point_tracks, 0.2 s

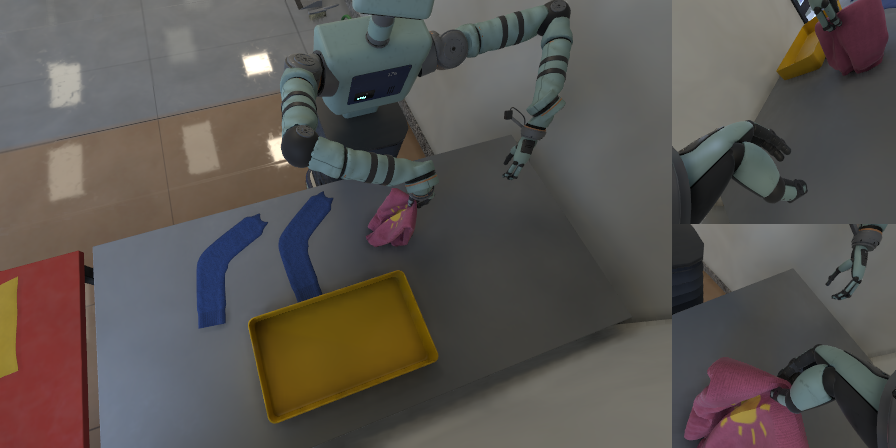R 229 -59 934, -31 45 84, 90 -14 41, 0, tips 14 36 103, 18 48 105, 4 46 104. L 547 -177 996, -4 39 92, 20 -90 39, 37, tips 13 -14 104, 18 -64 105, 3 -64 105. Base. Camera 998, 4 -39 -92
0: (434.2, 180.9, 0.833)
1: (408.4, 203.7, 0.930)
2: (413.7, 203.0, 0.938)
3: (0.014, 0.036, 0.103)
4: (0.018, 0.048, 0.105)
5: (0.004, 0.046, 0.104)
10: (528.9, 144.6, 0.885)
11: (505.6, 160.5, 1.007)
12: (505.8, 175.2, 0.985)
13: (0.013, -0.014, 0.104)
14: (0.018, -0.064, 0.105)
15: (0.003, -0.064, 0.105)
base: (0.000, 0.000, 0.000)

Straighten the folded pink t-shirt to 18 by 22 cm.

0: (439.8, 180.9, 0.849)
1: (413.0, 203.5, 0.943)
2: (418.1, 202.9, 0.952)
3: (0.014, 0.048, 0.098)
4: (0.017, 0.038, 0.101)
5: (0.004, 0.043, 0.102)
10: (528.9, 144.7, 0.885)
11: (505.6, 160.6, 1.007)
12: (505.7, 175.3, 0.985)
13: (0.013, -0.015, 0.104)
14: (0.018, -0.063, 0.105)
